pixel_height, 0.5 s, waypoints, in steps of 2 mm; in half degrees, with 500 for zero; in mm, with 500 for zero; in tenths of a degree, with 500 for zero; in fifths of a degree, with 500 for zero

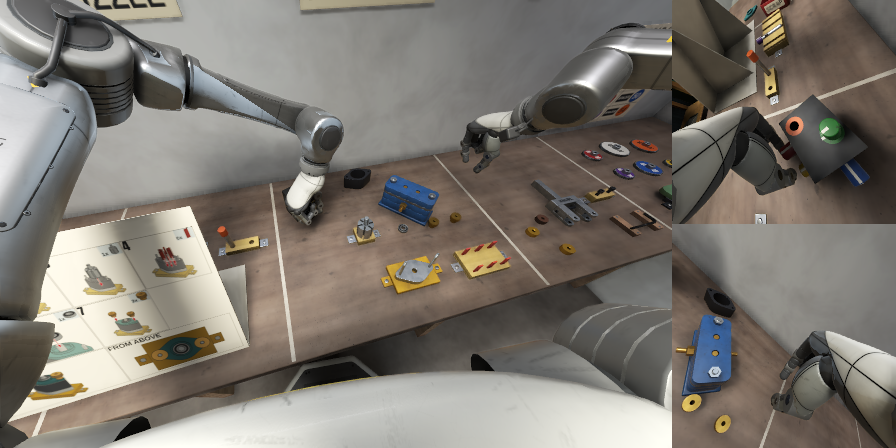R 335 347 461, 14 99 4, -29 0 96, 13, tips 15 30 134, 17 72 135, 7 47 80, -11 43 71. L -63 474 402, 29 95 13, 75 -31 59, 11, tips 16 -32 134, 16 -72 136, 7 -47 80, -11 -43 71. Base. Head -9 52. Camera 1365, 0 79 61, 100 0 0

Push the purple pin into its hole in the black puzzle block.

R472162509500500500499t500500500i500500500m500500500r500500500 L296198483501508499501t500501500i500500500m500500500r500500499 B500500500 E500499
